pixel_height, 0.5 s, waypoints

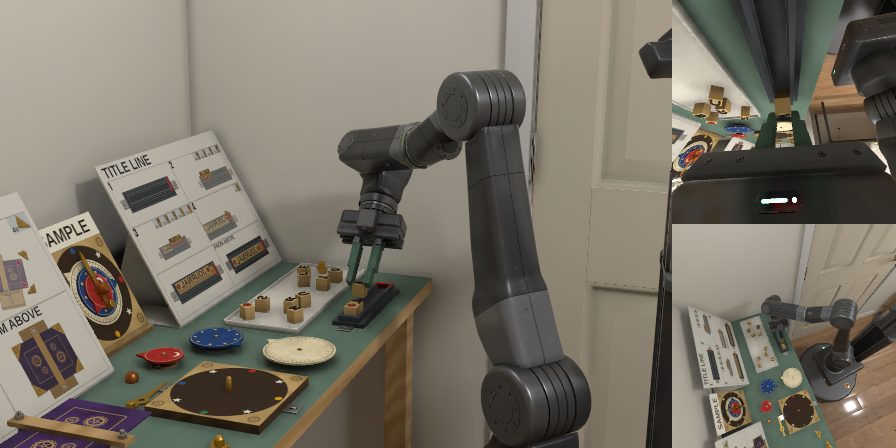R 40 516 1636, -24 74 -63, 94 0 -35, 21. Base. Camera 584, 0 25 97, 100 0 0

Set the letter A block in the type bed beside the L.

R359286054500500500479 B500500500
